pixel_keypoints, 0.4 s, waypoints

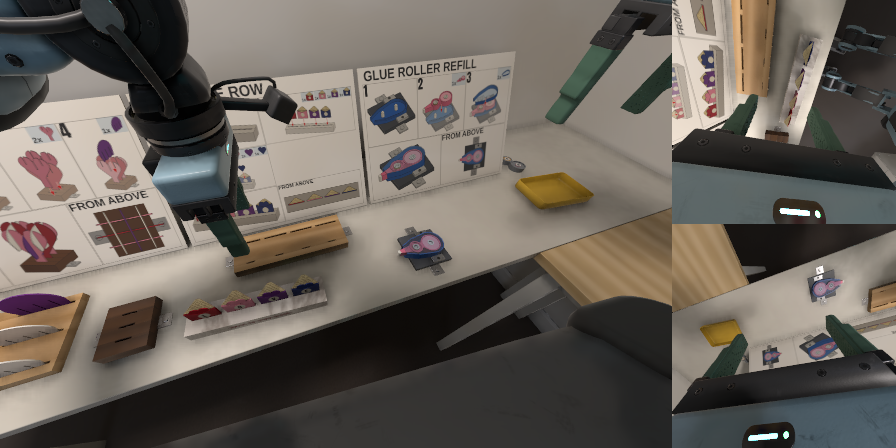R 327 -145 276, 0 63 77, -97 18 -14, 110. L -128 -1 296, 1 63 77, 24 75 -62, 70. Base. Camera 1224, 0 -63 -77

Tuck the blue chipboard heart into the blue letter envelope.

R879116502 L348358476396531482398455484 B500500500
